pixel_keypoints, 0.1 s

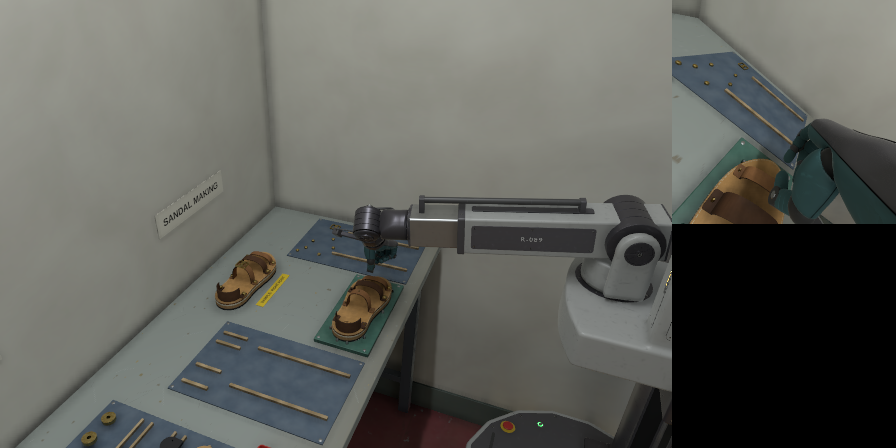R 107 120 1496, 0 87 50, 40 -46 79, 1, tips 17 34 104, 18 63 105, 6 36 86, -9 31 78, -18 32 70. Base. Camera 1758, 0 -86 -51

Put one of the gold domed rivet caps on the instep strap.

R530490531528547532530543528t500500500i500500500m500500501r500500500l500501500 B500500500
